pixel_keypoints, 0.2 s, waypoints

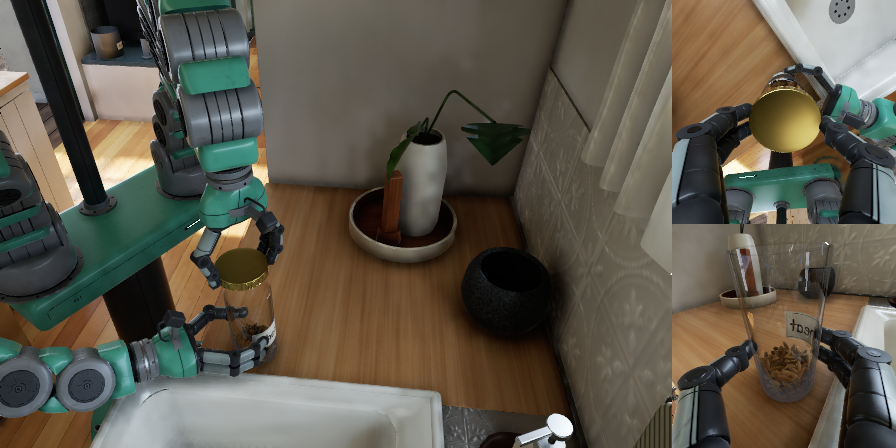R -141 170 807, 86 -18 48, 49 54 -68, 62, tips 0 -38 145, 12 41 147, -12 40 147. L -136 59 727, -1 79 62, -74 41 -53, 69, tips 0 46 145, 12 -40 147, -12 -41 147. Camera 1600, 1 -79 -62

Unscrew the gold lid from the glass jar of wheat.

R351686487419632481435676493t500536489i500470493m500468493 L395448490383568497426534486t500462491i500531493m500531493
